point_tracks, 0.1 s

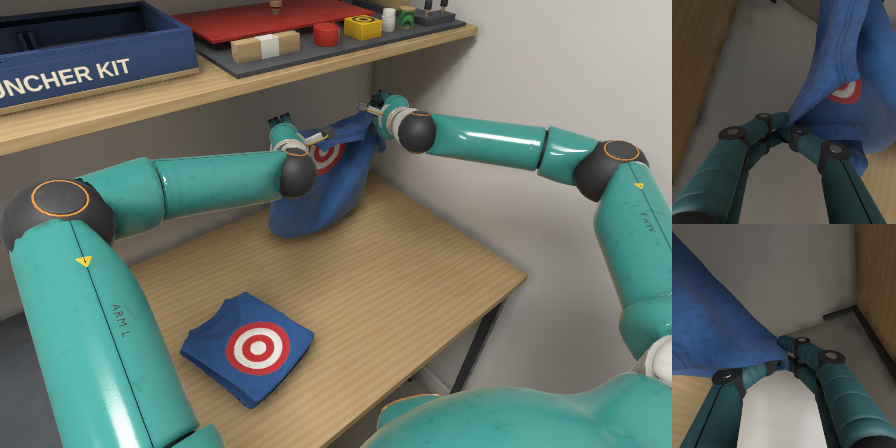R 91 -264 925, -23 -43 87, 31 -88 -35, 0, tips 0 -8 146, 12 1 146, -12 0 146. L -97 -180 805, -14 -45 88, 34 81 47, 0, tips 0 3 145, 12 -3 145, -12 -5 147. Base. Camera 738, 3 -76 -65
0: (394.0, 118.1, 0.820)
1: (373.5, 111.5, 0.928)
2: (376.5, 102.9, 0.921)
3: (0.000, -0.008, 0.146)
4: (0.012, 0.001, 0.146)
5: (-0.012, 0.000, 0.146)
10: (288.6, 149.9, 0.700)
11: (288.0, 136.9, 0.810)
12: (284.0, 127.6, 0.801)
13: (0.000, 0.003, 0.145)
14: (0.012, -0.003, 0.145)
15: (-0.012, -0.005, 0.147)
base: (0.000, 0.000, 0.000)

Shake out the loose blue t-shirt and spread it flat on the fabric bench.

0: (404.5, 130.7, 0.818)
1: (380.8, 125.7, 0.927)
2: (383.6, 117.0, 0.921)
3: (0.000, 0.023, 0.125)
4: (0.012, -0.024, 0.131)
5: (-0.012, -0.024, 0.131)
10: (296.9, 165.4, 0.697)
11: (295.8, 153.3, 0.810)
12: (292.0, 144.1, 0.801)
13: (0.000, -0.028, 0.123)
14: (0.012, 0.019, 0.133)
15: (-0.012, 0.019, 0.133)
